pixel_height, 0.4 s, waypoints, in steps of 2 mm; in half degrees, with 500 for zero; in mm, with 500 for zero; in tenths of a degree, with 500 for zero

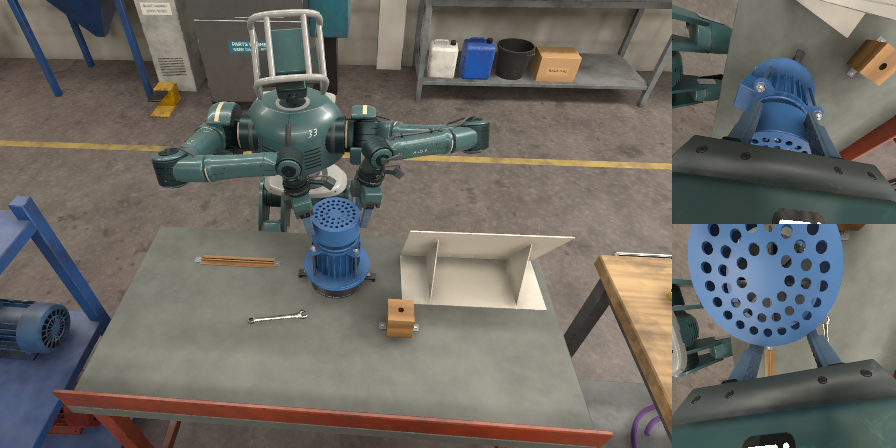R -86 826 863, 16 99 3, 17 0 -99, 60. L 57 824 889, -16 99 -2, 18 1 -98, 60. Base. Camera 1839, -1 69 72, 100 1 0

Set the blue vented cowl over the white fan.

R310222505501499498499 L359215506500500502499 B500500500
